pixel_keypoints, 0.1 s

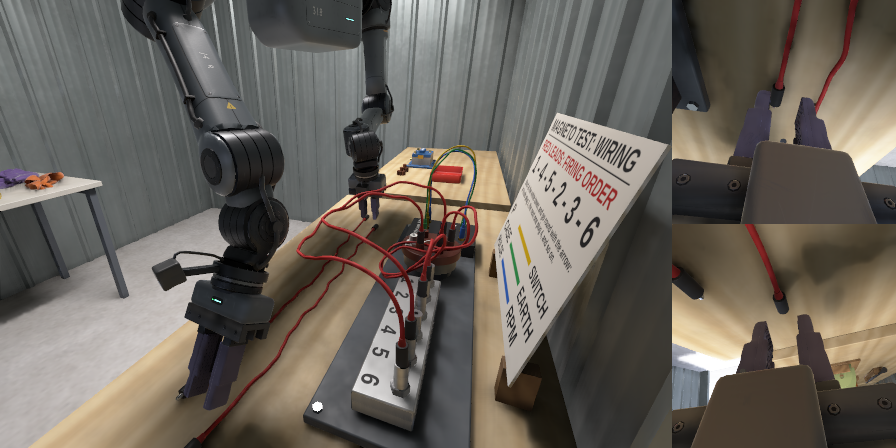R -154 199 378, -24 96 -13, 86 15 -48, 25. L 100 -32 925, 14 80 59, -90 -15 41, 25. Base. Camera 396, -2 -92 -39

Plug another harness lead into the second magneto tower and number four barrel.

R404602522363735515387758518 L531434497528484502542488502 B500500500
